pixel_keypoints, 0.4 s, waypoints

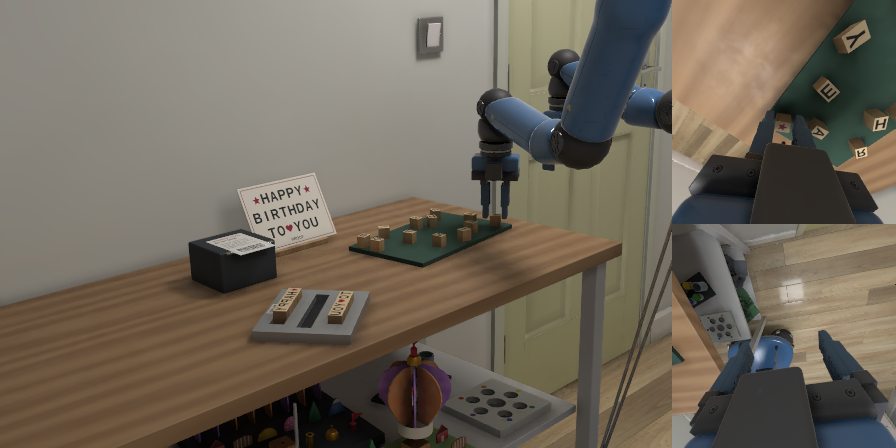R 533 -148 1943, 4 96 27, 75 -21 63, 94. L 338 -25 1746, 4 96 27, -96 -4 28, 28. Base. Camera 505, -4 -96 -27

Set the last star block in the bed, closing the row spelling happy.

L658403501653485499661486504 B500500500
